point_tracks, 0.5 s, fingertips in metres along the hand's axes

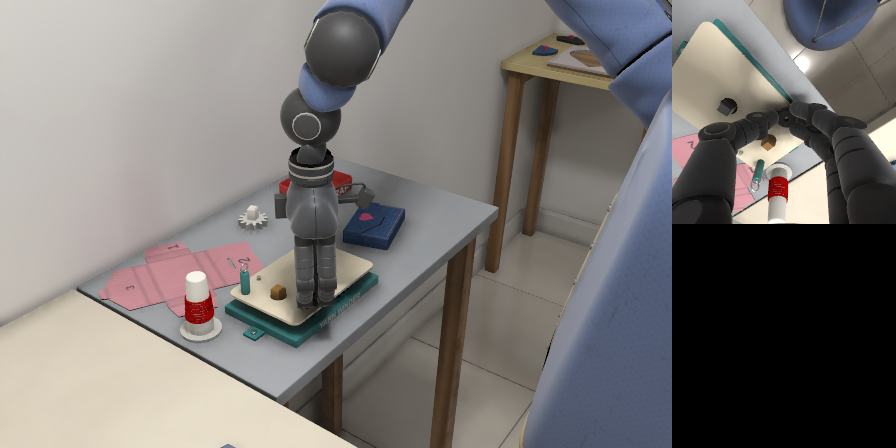R -34 93 1043, -1 87 49, 13 49 -86, 13, tips 0 -18 176, 15 17 177, -15 18 177. Camera 653, 1 -87 -49
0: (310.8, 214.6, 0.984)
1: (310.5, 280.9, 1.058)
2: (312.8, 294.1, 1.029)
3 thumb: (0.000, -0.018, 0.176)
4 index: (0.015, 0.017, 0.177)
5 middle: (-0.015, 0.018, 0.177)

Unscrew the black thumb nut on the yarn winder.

0: (309.0, 215.3, 0.982)
1: (303.6, 286.4, 1.045)
2: (316.0, 290.2, 1.037)
3 thumb: (0.000, 0.006, 0.164)
4 index: (0.015, -0.002, 0.170)
5 middle: (-0.015, -0.001, 0.169)
